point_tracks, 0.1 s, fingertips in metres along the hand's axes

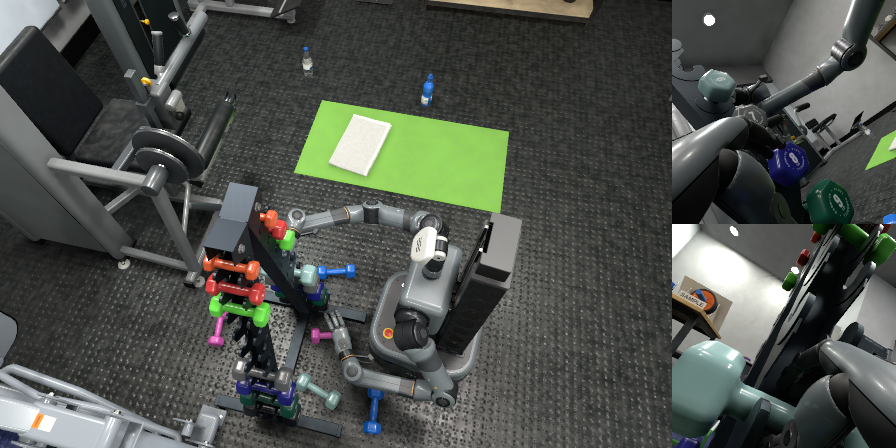R -185 181 1777, -6 100 7, -29 5 -96, 51, tips 17 13 123, 27 80 125, 6 82 124, -13 41 66. L 5 414 1939, -27 -30 91, 24 90 36, 96, tips 17 13 122, 29 -106 123, 6 -107 125, -18 -107 121. Base. Camera 2234, -4 -51 -86
0: (287.9, 239.4, 1.768)
1: (289.8, 269.4, 1.811)
2: (282.4, 272.3, 1.743)
3 thumb: (0.017, 0.013, 0.123)
4 index: (0.027, 0.080, 0.125)
5 middle: (0.006, 0.082, 0.124)
6 ring: (-0.013, 0.041, 0.066)
10: (344.8, 338.3, 1.829)
11: (339.7, 334.6, 1.960)
12: (332.9, 311.6, 1.918)
13 thumb: (0.017, 0.013, 0.122)
14 index: (0.029, -0.106, 0.123)
15 middle: (0.006, -0.107, 0.125)
16 ring: (-0.018, -0.107, 0.121)
base: (0.000, 0.000, 0.000)

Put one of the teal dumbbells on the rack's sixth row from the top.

0: (287.2, 236.7, 1.772)
1: (290.1, 266.9, 1.814)
2: (282.2, 269.5, 1.744)
3 thumb: (0.017, 0.012, 0.123)
4 index: (0.027, 0.082, 0.125)
5 middle: (0.006, 0.081, 0.124)
10: (344.8, 338.3, 1.829)
11: (339.7, 334.5, 1.960)
12: (332.9, 311.5, 1.918)
